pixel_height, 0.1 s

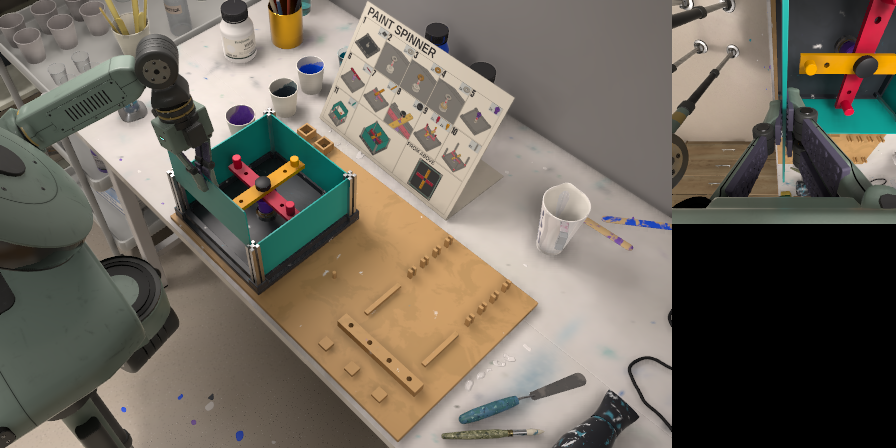R -247 962 832, 18 97 -19, 73 0 69, 2. Camera 1195, -1 80 61, 100 1 0

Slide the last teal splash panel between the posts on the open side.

R204180233500500500498
